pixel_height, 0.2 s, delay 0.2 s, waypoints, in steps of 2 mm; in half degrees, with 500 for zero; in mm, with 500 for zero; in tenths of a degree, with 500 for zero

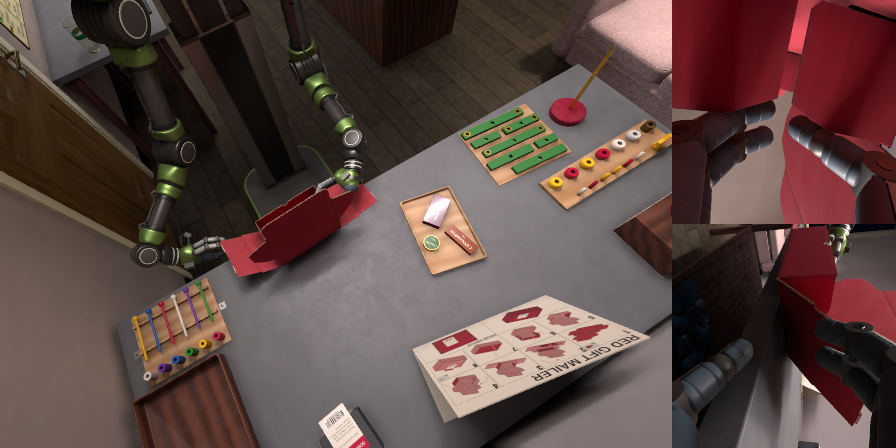R -495 1007 390, 95 14 27, 13 -99 6, 45, tips 0 -32 146, 12 30 146, -12 30 147. L -154 953 502, -73 24 -63, 67 13 -73, 9, tips 0 12 142, 12 -15 145, -12 -14 144. Base. Camera 1813, -10 91 41, 99 11 0

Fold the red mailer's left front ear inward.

R225249401500500501499t500500500i500500500m500500500 L321204430500501500512t500508502i500495501m500495501 B500500500
